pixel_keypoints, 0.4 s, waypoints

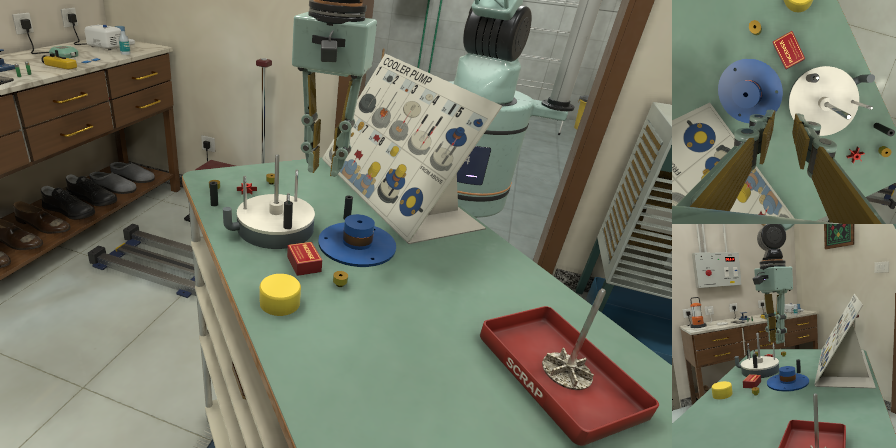R -19 -118 886, -9 87 49, -96 -20 18, 30. Camera 499, 8 -86 -50

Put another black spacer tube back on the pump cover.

R520349593526439589501433588
